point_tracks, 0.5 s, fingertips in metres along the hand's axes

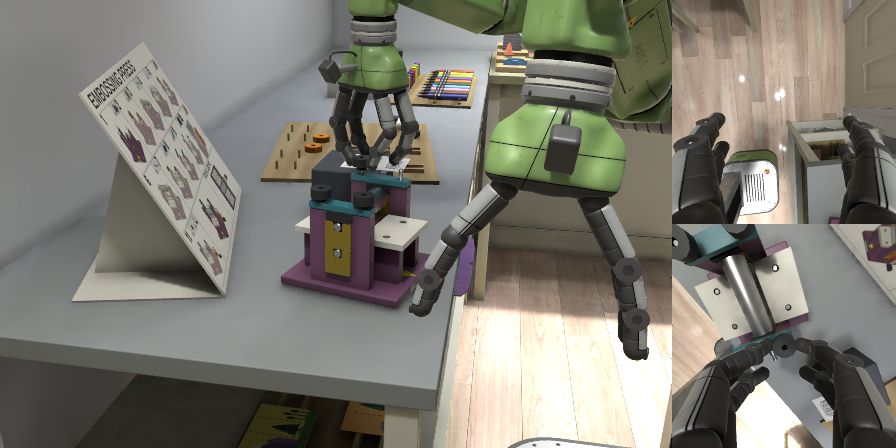R 48 -95 1028, 0 93 37, -72 -26 65, 21, tips 19 -18 147, 18 20 148, -18 26 147, -18 -26 146. L 138 65 549, -13 98 16, -96 -17 24, 126, tips 18 74 147, 18 -74 147, -18 -74 147, -18 74 147. Base. Camera 1229, 0 -93 -36
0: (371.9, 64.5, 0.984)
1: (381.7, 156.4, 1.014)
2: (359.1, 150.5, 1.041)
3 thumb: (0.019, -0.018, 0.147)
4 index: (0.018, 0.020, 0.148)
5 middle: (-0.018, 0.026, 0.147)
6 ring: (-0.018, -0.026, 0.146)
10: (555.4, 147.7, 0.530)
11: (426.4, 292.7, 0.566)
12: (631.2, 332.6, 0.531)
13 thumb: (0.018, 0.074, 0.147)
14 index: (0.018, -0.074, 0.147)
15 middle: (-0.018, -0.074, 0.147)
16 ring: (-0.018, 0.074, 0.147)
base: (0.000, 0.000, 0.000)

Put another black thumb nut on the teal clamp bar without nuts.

0: (372.0, 67.0, 0.984)
1: (383.3, 159.2, 1.013)
2: (357.7, 152.5, 1.043)
3 thumb: (0.019, -0.020, 0.147)
4 index: (0.018, 0.022, 0.148)
5 middle: (-0.018, 0.025, 0.147)
6 ring: (-0.018, -0.025, 0.146)
10: (555.5, 147.7, 0.530)
11: (426.6, 292.8, 0.566)
12: (631.4, 332.6, 0.531)
